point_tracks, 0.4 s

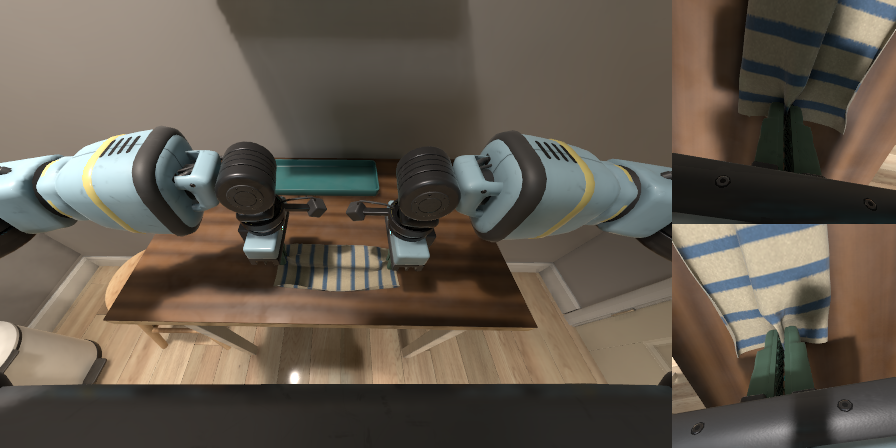R 114 75 449, 0 60 80, 2 -80 60, 4. L -113 67 456, 0 60 80, -2 80 -60, 4. Base. Head 0 53. Camera 427, 0 -60 -80
0: (406.8, 224.8, 0.354)
1: (392.5, 266.0, 0.442)
2: (390.9, 255.3, 0.457)
10: (264.8, 219.6, 0.360)
11: (278.6, 261.2, 0.449)
12: (280.5, 250.9, 0.463)
base: (0.000, 0.000, 0.000)
head: (-0.001, 0.921)

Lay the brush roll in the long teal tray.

0: (408.9, 217.0, 0.343)
1: (394.0, 261.3, 0.431)
2: (392.2, 249.7, 0.446)
10: (262.7, 211.4, 0.349)
11: (277.3, 256.0, 0.438)
12: (279.4, 244.7, 0.453)
head: (0.000, 0.919)
